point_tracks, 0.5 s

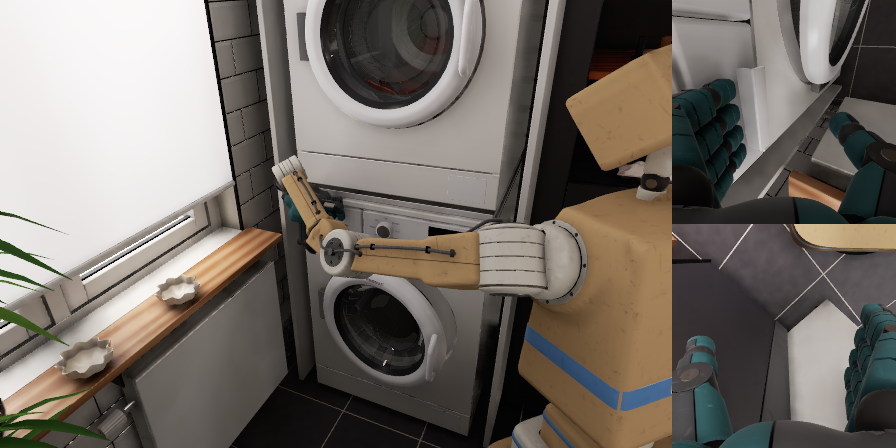R 676 328 1333, 5 89 45, -95 18 -25, 156, tips 0 -96 181, 43 93 184, 14 93 184, -14 93 184, -43 93 184. L -47 15 1396, 27 55 79, -37 82 -45, 102, tips 0 67 180, 43 -62 183, 14 -62 183, -14 -62 183, -43 -62 183. Camera 1424, -5 -89 -46
0: (575.1, 302.3, 1.278)
1: (591.9, 328.5, 1.355)
2: (542.0, 343.3, 1.311)
3: (0.000, -0.096, 0.181)
4: (0.043, 0.093, 0.184)
5: (0.014, 0.093, 0.184)
6: (-0.014, 0.093, 0.184)
7: (-0.043, 0.093, 0.184)
10: (306.8, 205.0, 1.302)
11: (311.7, 244.8, 1.369)
12: (327.0, 211.8, 1.423)
13: (0.000, 0.067, 0.180)
14: (0.043, -0.062, 0.183)
15: (0.014, -0.062, 0.183)
16: (-0.014, -0.062, 0.183)
17: (-0.043, -0.062, 0.183)

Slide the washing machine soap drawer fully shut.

0: (575.1, 302.2, 1.277)
1: (591.8, 328.4, 1.354)
2: (541.9, 343.3, 1.309)
10: (290.5, 214.4, 1.227)
11: (294.5, 259.6, 1.289)
12: (314.2, 217.5, 1.355)
13: (0.000, 0.077, 0.180)
14: (0.043, -0.075, 0.183)
15: (0.014, -0.074, 0.183)
16: (-0.014, -0.074, 0.183)
17: (-0.043, -0.075, 0.183)
